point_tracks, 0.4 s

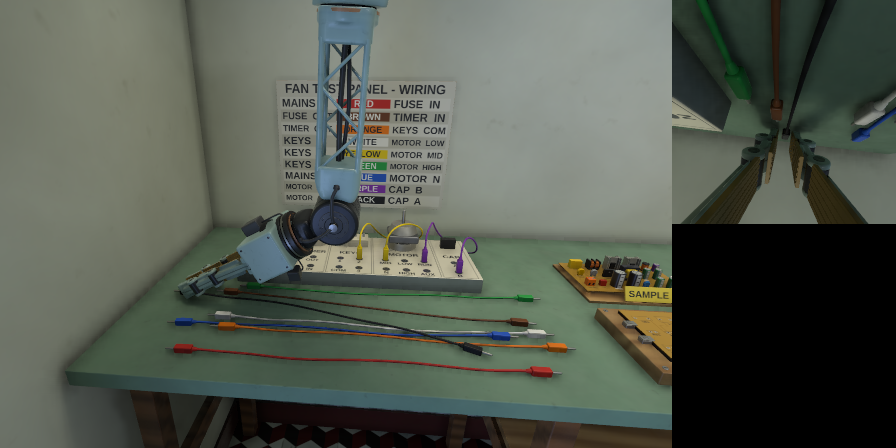R -290 123 748, -86 41 30, -15 36 -92, 20. Base. Camera 416, 1 -93 -36
0: (239.8, 260.5, 0.712)
1: (199.1, 277.7, 0.766)
2: (189.3, 287.6, 0.730)
base: (0.000, 0.000, 0.000)

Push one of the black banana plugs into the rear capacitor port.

0: (240.0, 261.8, 0.713)
1: (198.3, 280.3, 0.763)
2: (191.0, 287.7, 0.736)
